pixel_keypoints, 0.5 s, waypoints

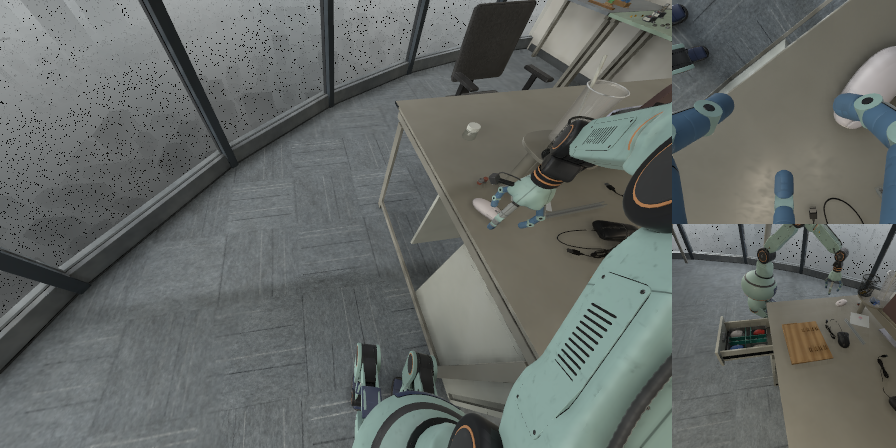R 488 -19 653, -1 56 83, 84 -45 31, 87, tips 0 -52 147, 44 26 147, -44 26 147. Base. Head 9 57. Camera 845, 0 -55 -84

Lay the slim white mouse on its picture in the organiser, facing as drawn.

R705414612665467597686445595t500499500i500500500m500500500 B500500500
